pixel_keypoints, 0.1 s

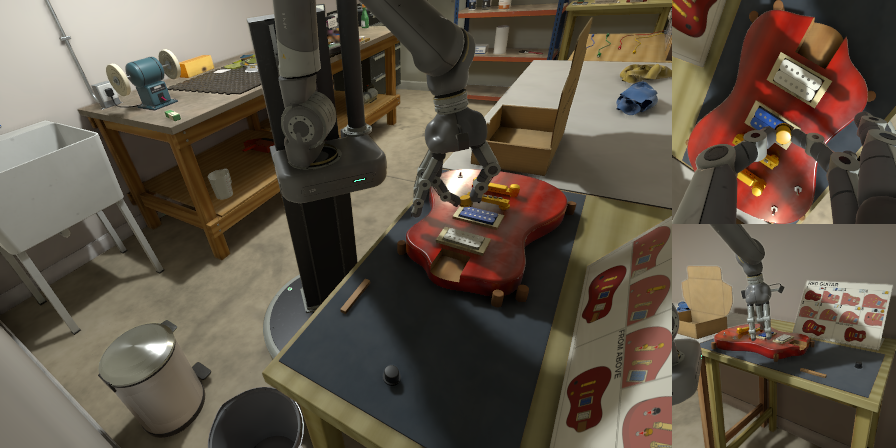R 263 -61 763, 27 87 41, -95 17 27, 16, tips 0 -22 176, 30 100 175, 0 18 178, -30 96 176. Base. Camera 1386, -11 -81 -58

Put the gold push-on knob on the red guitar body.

R614357546623436555613439548t500509497i500501500m500485494r500500500
